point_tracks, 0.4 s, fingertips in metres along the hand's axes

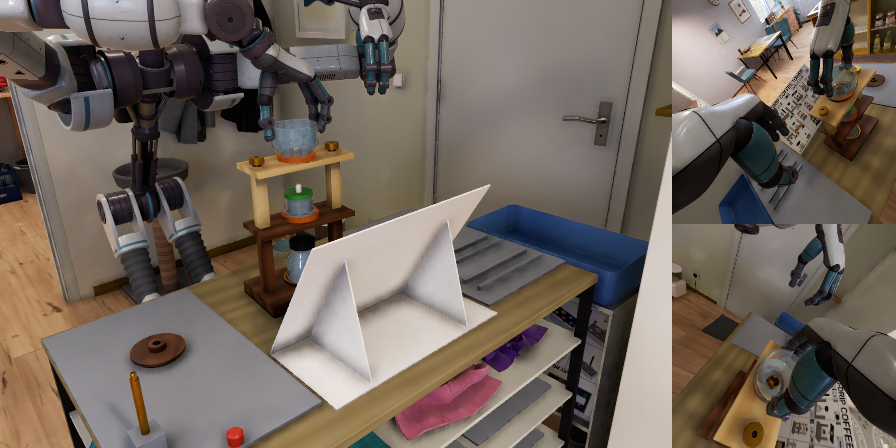R -85 -193 1063, 6 92 38, 80 -27 53, 88, tips 21 4 153, 30 114 155, 6 112 155. L 82 -316 1204, 4 92 38, -17 -37 91, 59, tips 21 -18 153, 34 -98 154, 9 -98 154. Base. Camera 588, -3 -93 -38
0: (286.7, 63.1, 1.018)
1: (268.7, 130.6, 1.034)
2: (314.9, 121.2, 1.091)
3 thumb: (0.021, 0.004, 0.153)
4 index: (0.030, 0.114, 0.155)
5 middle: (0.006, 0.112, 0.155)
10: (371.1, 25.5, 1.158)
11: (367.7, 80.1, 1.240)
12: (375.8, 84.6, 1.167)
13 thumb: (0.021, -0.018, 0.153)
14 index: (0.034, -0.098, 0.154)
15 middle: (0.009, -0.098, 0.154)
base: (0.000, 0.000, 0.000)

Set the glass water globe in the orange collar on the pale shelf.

0: (287.0, 63.7, 1.018)
1: (269.3, 131.2, 1.034)
2: (314.9, 121.6, 1.093)
3 thumb: (0.021, 0.004, 0.152)
4 index: (0.030, 0.115, 0.155)
5 middle: (0.006, 0.113, 0.155)
10: (371.3, 25.6, 1.158)
11: (367.9, 80.2, 1.240)
12: (376.0, 84.7, 1.167)
